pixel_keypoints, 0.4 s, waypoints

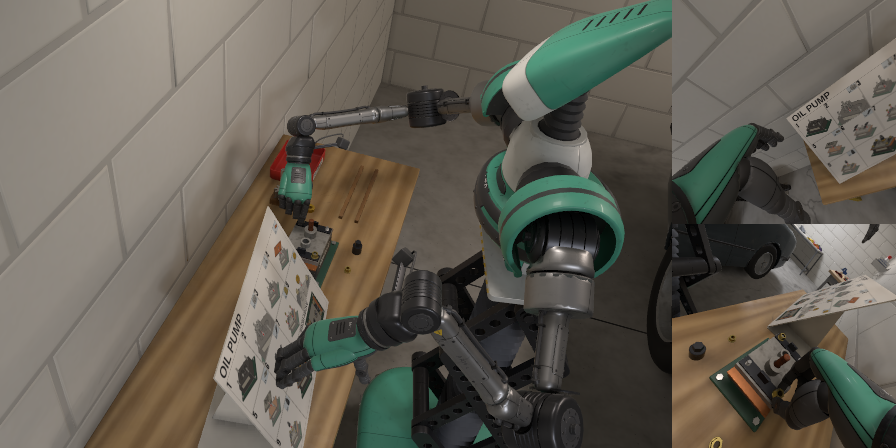R -86 -15 1566, -11 74 67, 1 67 -74, 1, tips 16 34 123, 16 57 124, 6 44 65, -10 41 58, -21 40 53. L -16 216 943, -11 74 67, 99 14 0, 96, tips 15 12 123, 21 -106 124, 4 -106 125, -13 -107 122, -28 -104 102. Base. Camera 1132, 11 -74 -67

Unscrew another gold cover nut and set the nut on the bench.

R467432500464484502464496498t499500500i500501500m500500502r500500500l500500501 L496640499528727499449710499 B500500500
